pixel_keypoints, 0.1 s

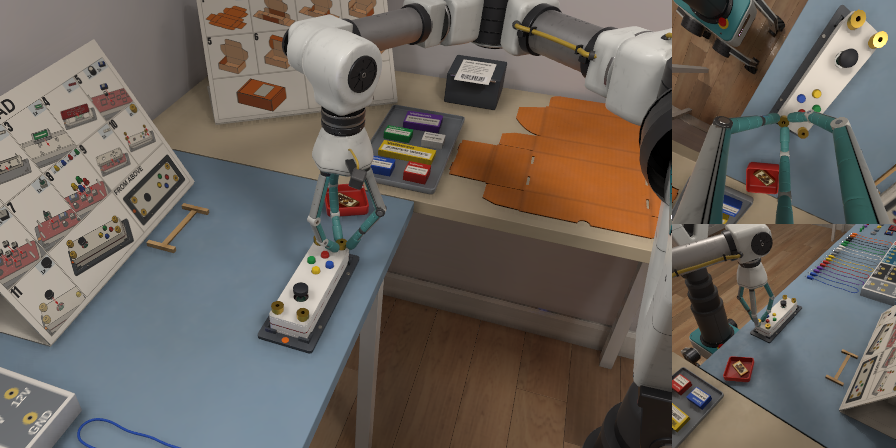R 8 27 963, -1 79 62, -96 -18 22, 13, tips 0 -14 199, 12 6 199, -10 7 199. Base. Camera 1470, 1 -78 -62

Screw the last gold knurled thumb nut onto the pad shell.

R505430500507530496500519503t500505498i491495497m507495498 B500500500
